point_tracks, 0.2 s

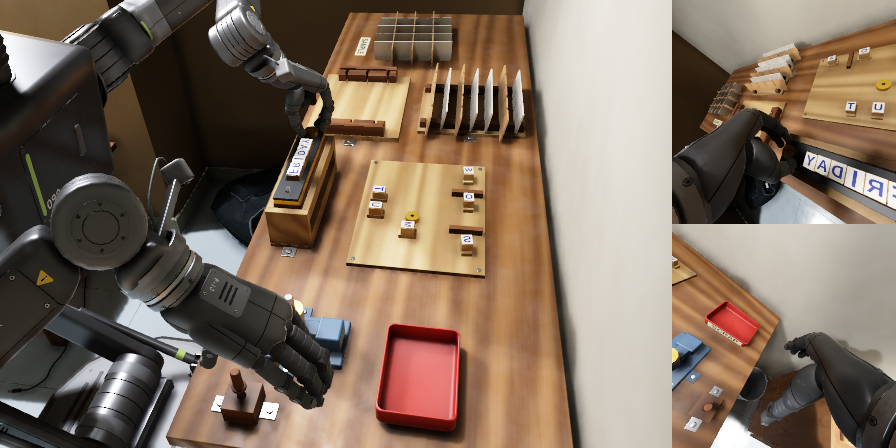R -72 142 585, 6 75 66, 98 8 -18, 96, tips 15 -12 123, 21 106 124, 4 106 125, -13 107 122, -28 104 102. L -45 -177 1067, 6 76 65, -82 41 -41, 24, tips 15 -27 124, 23 -66 126, 7 -66 125, -10 -40 64, -21 -38 58. Base. Camera 1480, -6 -75 -66
0: (243.9, 282.7, 0.507)
1: (208.2, 358.0, 0.596)
2: (319.6, 372.7, 0.575)
3: (0.015, -0.012, 0.123)
4: (0.021, 0.106, 0.124)
5: (0.004, 0.106, 0.125)
6: (-0.013, 0.107, 0.122)
7: (-0.028, 0.104, 0.102)
10: (304.1, 63.8, 0.989)
11: (299.8, 129.7, 1.058)
12: (320.1, 121.5, 1.076)
13: (0.015, -0.027, 0.124)
14: (0.023, -0.066, 0.126)
15: (0.007, -0.066, 0.125)
16: (-0.010, -0.040, 0.064)
17: (-0.021, -0.038, 0.058)
base: (0.000, 0.000, 0.000)

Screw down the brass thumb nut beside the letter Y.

0: (243.9, 283.0, 0.507)
1: (208.2, 358.3, 0.596)
2: (319.7, 373.0, 0.575)
10: (304.0, 64.1, 0.988)
11: (304.3, 131.8, 1.052)
12: (315.2, 119.7, 1.081)
14: (0.024, -0.066, 0.126)
16: (-0.010, -0.040, 0.066)
17: (-0.021, -0.039, 0.059)
